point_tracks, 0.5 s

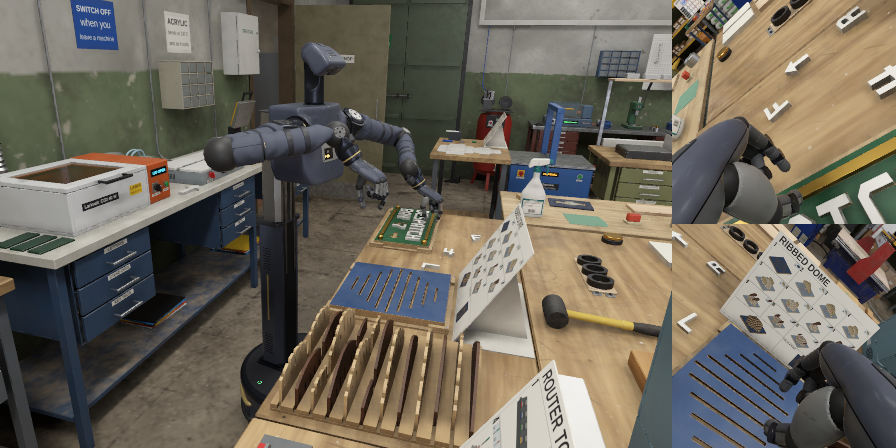R 103 -56 1351, -2 95 32, 98 9 -19, 19, tips 15 23 125, 15 71 125, 6 44 74, -10 40 66, -21 39 59. L 379 -21 1880, -2 95 32, -97 -9 21, 11, tips 15 -28 124, 15 -66 126, 7 -43 74, -10 -40 65, -22 -39 59. Base. Camera 653, 2 -95 -32
0: (372.9, 162.0, 1.313)
1: (364.1, 203.0, 1.355)
2: (377.7, 204.1, 1.348)
3: (0.015, 0.023, 0.125)
4: (0.015, 0.071, 0.125)
5: (0.006, 0.044, 0.074)
6: (-0.010, 0.040, 0.066)
7: (-0.021, 0.039, 0.059)
10: (432.9, 188.5, 1.841)
11: (426.3, 217.4, 1.884)
12: (434.3, 218.1, 1.877)
13: (0.015, -0.028, 0.124)
14: (0.015, -0.066, 0.126)
15: (0.007, -0.043, 0.074)
16: (-0.010, -0.040, 0.065)
17: (-0.022, -0.039, 0.059)
base: (0.000, 0.000, 0.000)

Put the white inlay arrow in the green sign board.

0: (372.8, 162.0, 1.313)
1: (363.9, 202.9, 1.355)
2: (377.7, 204.0, 1.348)
3: (0.015, 0.022, 0.124)
10: (435.2, 188.9, 1.837)
11: (427.6, 217.9, 1.880)
12: (437.7, 218.7, 1.871)
13: (0.015, -0.022, 0.124)
14: (0.015, -0.072, 0.126)
16: (-0.010, -0.040, 0.066)
17: (-0.021, -0.039, 0.059)
